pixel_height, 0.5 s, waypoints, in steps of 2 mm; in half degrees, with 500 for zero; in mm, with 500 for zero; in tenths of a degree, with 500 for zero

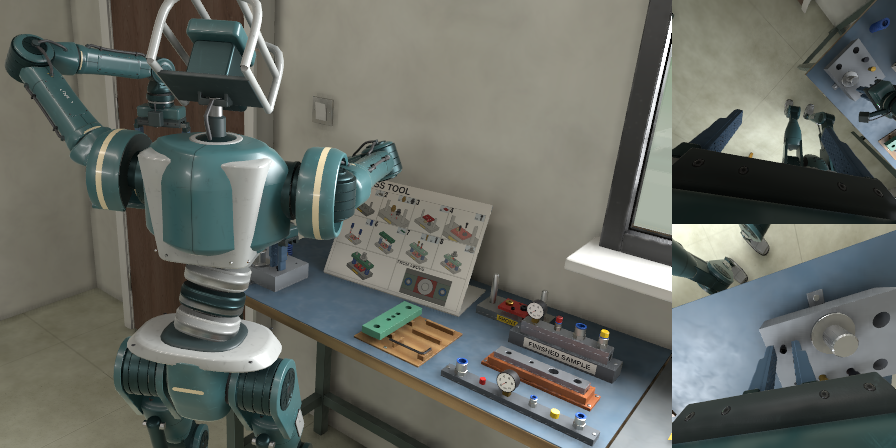R -125 732 1602, 0 100 -1, -72 0 70, 22. L -421 437 1606, 0 100 0, 98 0 -18, 110. Base. Camera 1597, 2 36 93, 100 -5 0

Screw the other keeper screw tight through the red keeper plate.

R277263433500500500478 B500500500
